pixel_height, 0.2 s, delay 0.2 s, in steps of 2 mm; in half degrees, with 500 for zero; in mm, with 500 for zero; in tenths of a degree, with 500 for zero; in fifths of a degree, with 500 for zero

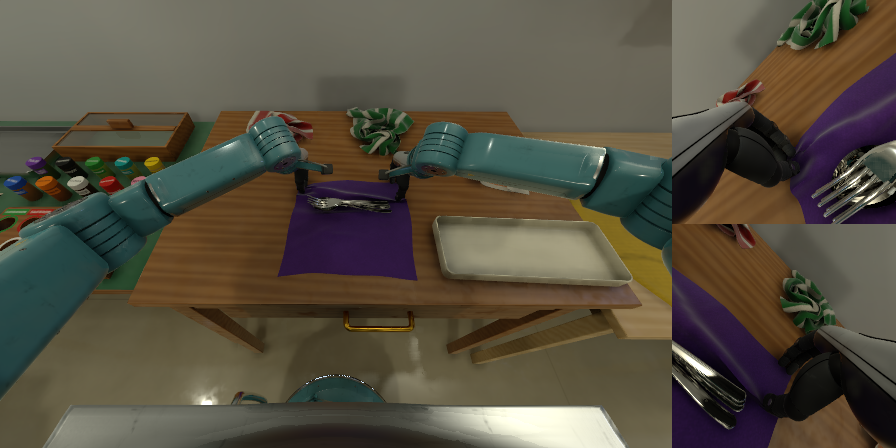R 153 456 426, 0 100 -2, -1 2 100, 43, tips 16 23 124, 21 82 125, 4 80 125. L -85 457 439, 0 100 -3, 1 -3 -100, 6, tips 15 -36 124, 21 -57 124, 4 -58 125. Base. Head 0 55. Camera 1291, 0 82 58, 100 0 0

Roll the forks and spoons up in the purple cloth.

R396190416499500500469t500510498i500486499m500491500 L301185416500500500501t500500500i500499500m500500500 B500500500
